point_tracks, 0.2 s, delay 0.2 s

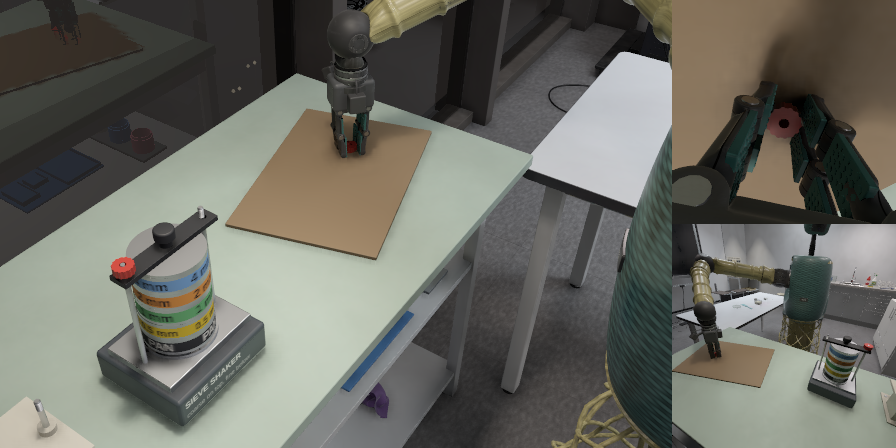R 28 -163 1507, 0 77 63, 96 -18 21, 25. Base. Camera 860, 1 -77 -64
0: (349.6, 88.0, 1.431)
1: (338.1, 143.1, 1.502)
2: (359.6, 139.7, 1.512)
base: (0.000, 0.000, 0.000)

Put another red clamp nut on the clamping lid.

0: (349.7, 78.3, 1.418)
1: (339.3, 134.2, 1.489)
2: (358.7, 131.1, 1.498)
